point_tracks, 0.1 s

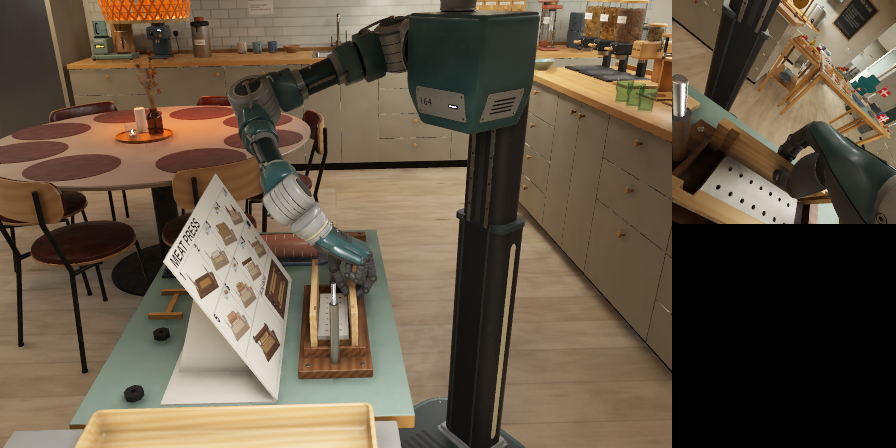R 32 126 1100, 6 93 37, 100 -6 -1, 7, tips 15 35 124, 23 57 125, 7 57 125, -10 43 56, -22 42 51. Base. Camera 622, -2 -92 -38
0: (348.3, 230.9, 1.055)
1: (344.5, 288.5, 1.100)
2: (358.7, 287.6, 1.100)
3: (0.015, 0.035, 0.124)
4: (0.023, 0.057, 0.125)
5: (0.007, 0.057, 0.125)
6: (-0.010, 0.043, 0.056)
7: (-0.022, 0.042, 0.051)
base: (0.000, 0.000, 0.000)

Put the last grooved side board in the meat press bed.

0: (348.4, 231.2, 1.056)
1: (346.5, 288.6, 1.101)
2: (356.8, 288.0, 1.100)
3: (0.015, 0.046, 0.120)
4: (0.022, 0.052, 0.123)
5: (0.006, 0.051, 0.122)
7: (-0.021, 0.041, 0.051)
